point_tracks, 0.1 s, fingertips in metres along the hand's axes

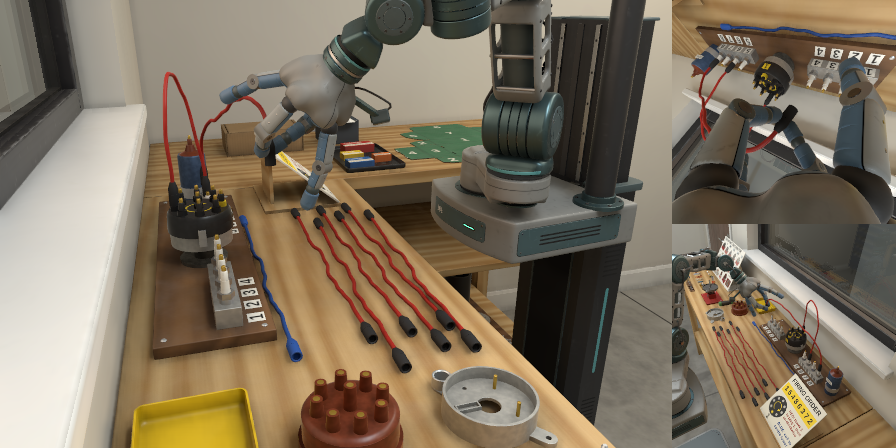R -96 -110 820, -63 57 53, -48 24 -84, 8, tips 0 -17 156, 97 0 156, 0 10 156, -97 0 156. Base. Camera 1283, -2 -93 -36
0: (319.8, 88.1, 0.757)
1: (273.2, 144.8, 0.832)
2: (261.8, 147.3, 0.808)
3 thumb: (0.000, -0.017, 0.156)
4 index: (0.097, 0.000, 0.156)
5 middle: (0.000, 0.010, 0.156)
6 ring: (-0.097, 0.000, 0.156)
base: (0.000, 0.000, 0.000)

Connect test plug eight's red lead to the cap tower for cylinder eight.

0: (289.2, 95.1, 0.763)
1: (243.5, 150.6, 0.835)
2: (234.8, 152.5, 0.818)
3 thumb: (0.000, 0.005, 0.143)
5 middle: (0.000, -0.020, 0.132)
